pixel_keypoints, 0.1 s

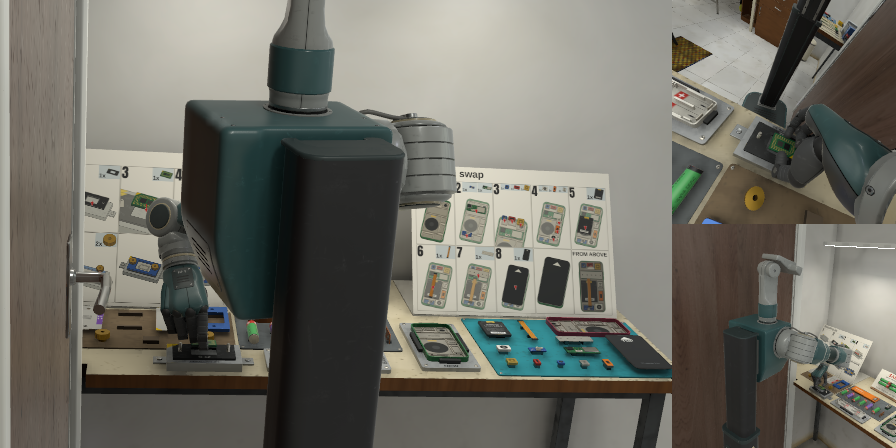R -222 205 1803, 13 94 31, 16 29 -94, 13, tips 17 27 107, 18 65 108, 6 45 63, -10 43 56, -22 42 51. Base. Camera 768, 9 -95 -29

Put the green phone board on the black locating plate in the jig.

R355584499367678497368686504t500505497i501493497m500499500r500500500l500500500 B500500500
